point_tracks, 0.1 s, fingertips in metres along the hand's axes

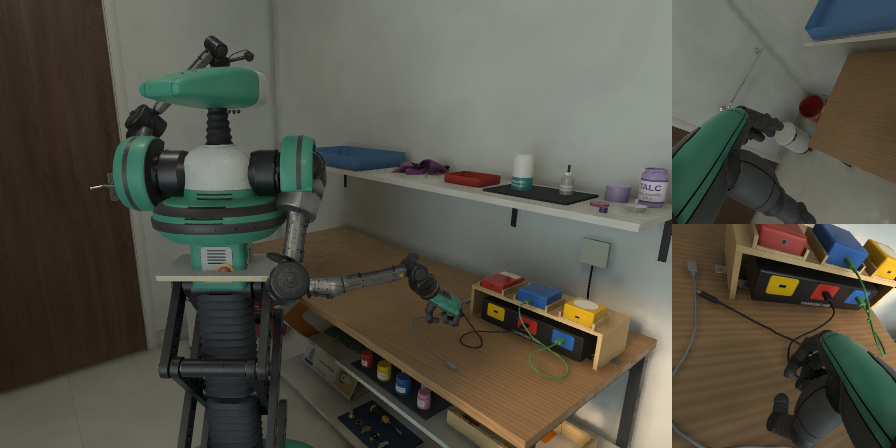R 300 283 1229, -1 88 47, 100 0 4, 10, tips 17 29 106, 18 65 108, 6 43 74, -10 40 66, -21 39 59. L -364 -402 1537, 1 97 26, -2 26 -97, 96, tips 15 12 123, 21 -106 124, 4 -106 125, -13 -107 122, -28 -104 102. Base. Camera 636, -1 -97 -26
0: (447.3, 288.9, 1.173)
1: (436.2, 323.4, 1.229)
2: (446.7, 323.3, 1.230)
3 thumb: (0.017, 0.029, 0.106)
4 index: (0.018, 0.065, 0.108)
5 middle: (0.006, 0.043, 0.074)
6 ring: (-0.010, 0.040, 0.066)
7 little: (-0.021, 0.039, 0.059)
10: (229.6, 73.3, 1.507)
11: (227.6, 109.2, 1.481)
12: (235.8, 109.1, 1.594)
13 thumb: (0.015, 0.012, 0.123)
14 index: (0.021, -0.106, 0.124)
15 middle: (0.004, -0.106, 0.125)
16 ring: (-0.013, -0.107, 0.122)
17 little: (-0.028, -0.104, 0.102)
base: (0.000, 0.000, 0.000)

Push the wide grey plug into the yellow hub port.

0: (445.0, 281.4, 1.218)
1: (436.3, 314.5, 1.278)
2: (447.0, 315.5, 1.272)
5 middle: (0.006, 0.043, 0.075)
6 ring: (-0.009, 0.040, 0.066)
7 little: (-0.021, 0.039, 0.060)
10: (229.7, 73.5, 1.507)
11: (227.7, 109.4, 1.482)
12: (235.9, 109.3, 1.594)
